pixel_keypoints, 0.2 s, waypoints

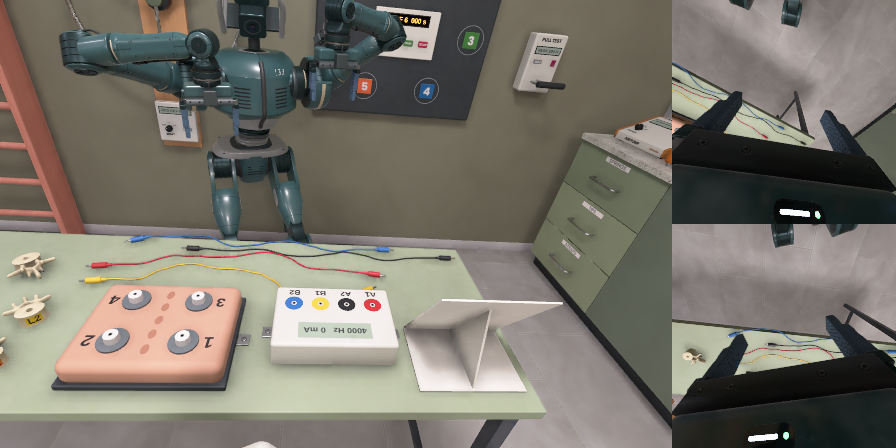R -327 -245 921, -9 84 53, 92 -14 37, 110. L -8 -361 979, -9 84 53, 92 -14 37, 110. Base. Camera 564, 9 -84 -53

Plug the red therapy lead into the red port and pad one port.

hold
